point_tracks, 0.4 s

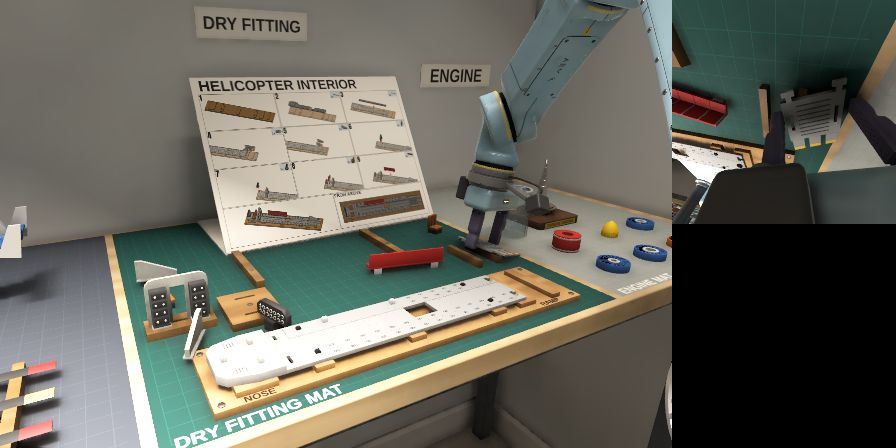R 219 26 741, -18 95 26, 72 -5 69, 65. Camera 287, 1 -95 -32
0: (492.8, 165.0, 0.710)
1: (458.5, 241.3, 0.711)
2: (486.0, 237.3, 0.770)

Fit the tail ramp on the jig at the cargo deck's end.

0: (492.9, 165.0, 0.710)
1: (461.5, 240.9, 0.717)
2: (483.4, 237.8, 0.764)
